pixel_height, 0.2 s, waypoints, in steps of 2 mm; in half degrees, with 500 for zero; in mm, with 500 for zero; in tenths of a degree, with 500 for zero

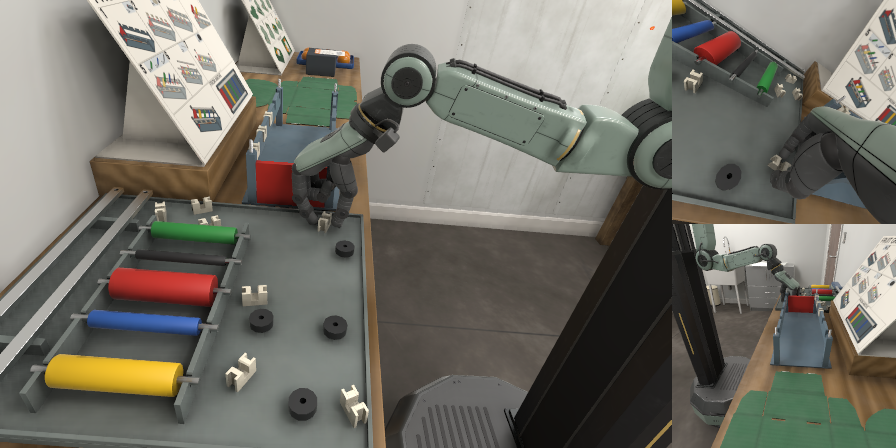R 9 378 587, 10 100 -3, -96 10 26, 11, tips 20 35 148, 21 77 150, 8 52 90, -13 49 79. Base. Camera 1268, 4 55 83, 100 -8 0

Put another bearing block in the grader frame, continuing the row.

R324216445500500500499t500500500i500498500m500500500r500500499 B500500500
